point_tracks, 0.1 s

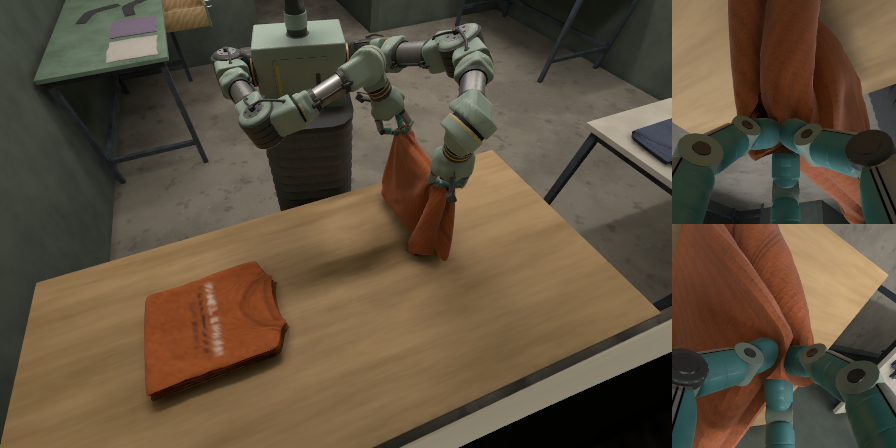R 185 -275 935, 48 39 79, 80 -56 -21, 4, tips 0 -12 145, 2 4 146, -13 3 143. L 267 -105 803, 13 30 95, -93 37 1, 3, tips 0 5 145, 6 -7 147, -12 -6 143. Base. Camera 893, -2 -61 -79
0: (384.2, 99.6, 0.840)
1: (395.6, 130.7, 0.938)
2: (402.5, 125.5, 0.933)
3: (0.000, -0.012, 0.145)
4: (0.002, 0.004, 0.146)
5: (-0.013, 0.003, 0.143)
10: (453.1, 157.1, 0.689)
11: (438.3, 182.4, 0.803)
12: (446.8, 179.0, 0.803)
13: (0.000, 0.005, 0.145)
14: (0.006, -0.007, 0.147)
15: (-0.012, -0.006, 0.143)
base: (0.000, 0.000, 0.000)

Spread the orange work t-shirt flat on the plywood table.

0: (375.6, 109.1, 0.844)
1: (384.8, 141.2, 0.944)
2: (398.0, 131.4, 0.934)
3: (0.000, 0.013, 0.128)
4: (-0.029, -0.017, 0.113)
5: (0.015, -0.009, 0.121)
10: (440.3, 166.3, 0.694)
11: (424.4, 193.7, 0.806)
12: (442.5, 186.1, 0.805)
13: (0.000, -0.019, 0.126)
14: (-0.027, 0.016, 0.113)
15: (0.014, 0.008, 0.122)
